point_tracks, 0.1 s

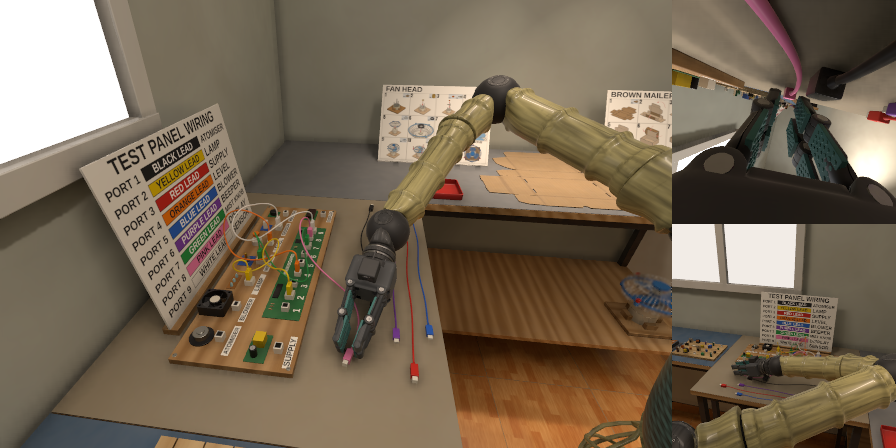R 24 187 544, -35 75 -56, 93 18 -33, 20. Camera 462, 0 -86 -51
0: (371.0, 276.2, 0.611)
1: (338.2, 335.0, 0.551)
2: (361.5, 342.3, 0.537)

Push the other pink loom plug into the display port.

0: (371.1, 278.7, 0.614)
1: (338.4, 337.5, 0.553)
2: (361.6, 344.8, 0.540)
